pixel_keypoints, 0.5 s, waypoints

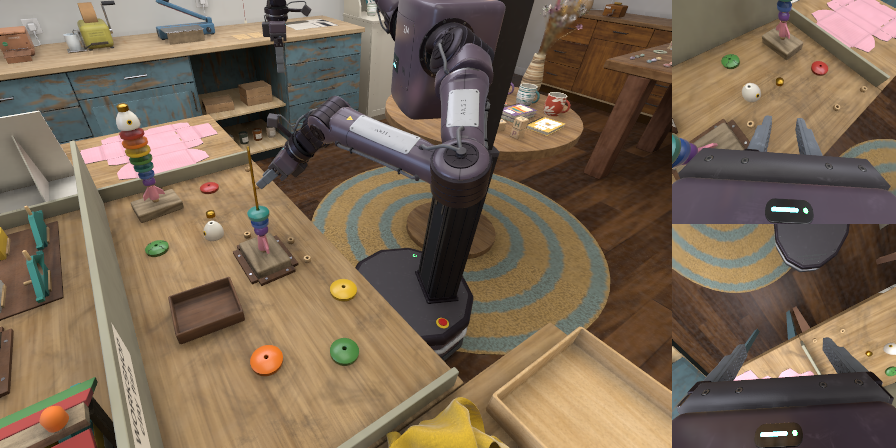R -173 -503 1162, -1 79 62, 12 61 -78, 110. L -180 -114 944, -69 46 56, 22 -60 77, 34. Camera 626, 0 -79 -61

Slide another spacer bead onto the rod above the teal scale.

R441194499444251500444268500 L442396697423422681416435688
